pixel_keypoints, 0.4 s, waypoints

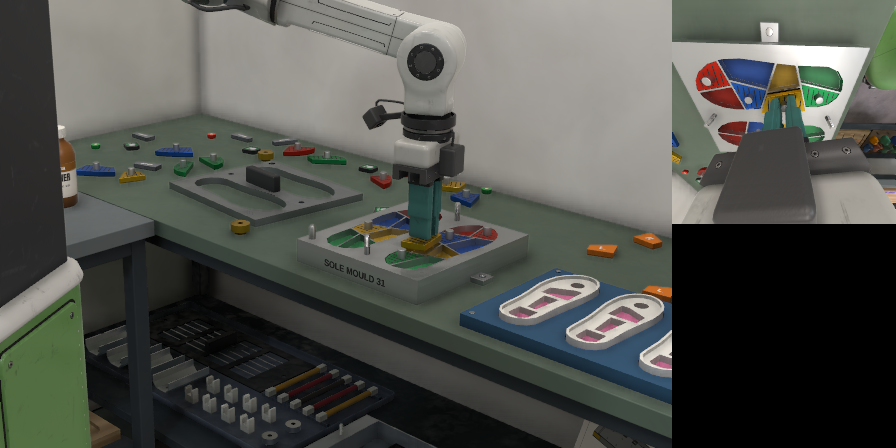R 115 3 1420, -1 94 34, -52 28 -81, 10. Base. Camera 531, 1 -94 -33

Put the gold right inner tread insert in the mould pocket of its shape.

R590374501589502498583509504 B500500500
